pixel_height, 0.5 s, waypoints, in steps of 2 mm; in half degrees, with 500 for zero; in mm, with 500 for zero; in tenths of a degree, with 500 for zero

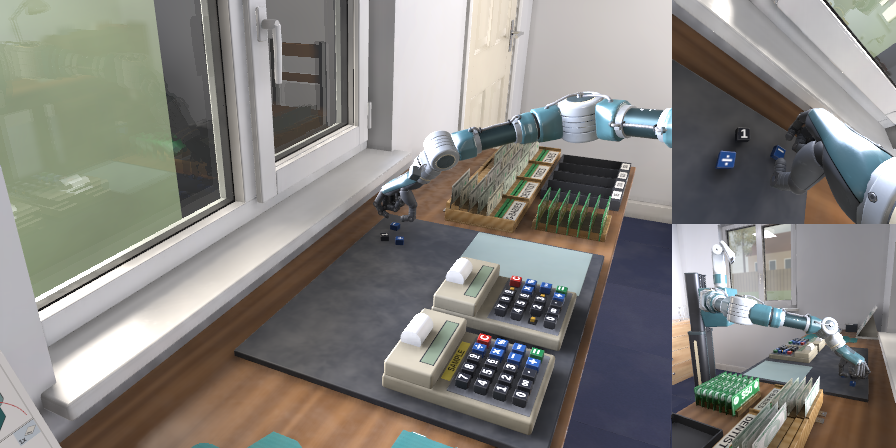R 140 624 1381, 0 100 0, -85 0 52, 18, tips 17 24 107, 17 70 108, 6 44 74, -10 40 66, -21 39 59. Base. Camera 1413, -1 42 91, 100 1 0

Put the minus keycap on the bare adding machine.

R394226385499500500501t500500500m500500500r500500500l500500500 B500500500
